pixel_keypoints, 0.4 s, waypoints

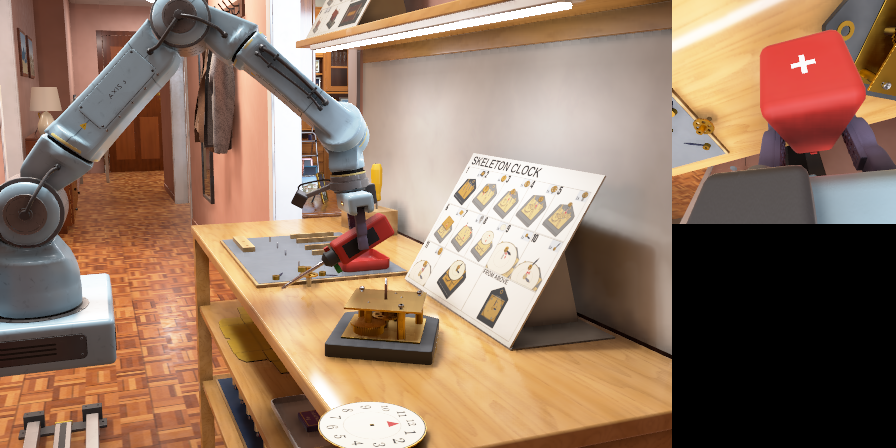R 37 26 1235, 13 98 15, 21 12 -97, 41. Base. Camera 387, 0 -98 -19

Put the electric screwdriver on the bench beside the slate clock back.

R533468542510557529520566539
